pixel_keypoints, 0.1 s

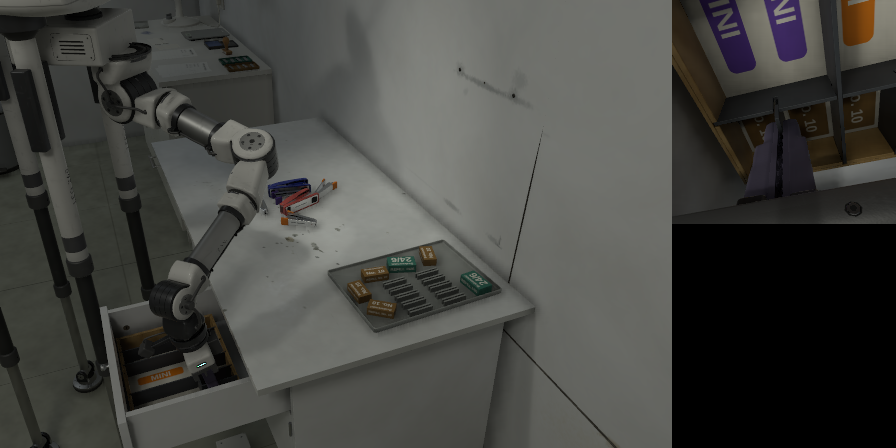R -246 316 1237, 20 80 56, -40 -46 80, 2. Base. Camera 942, 0 -86 -50

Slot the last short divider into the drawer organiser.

R356674500377741502375733498 B500500500
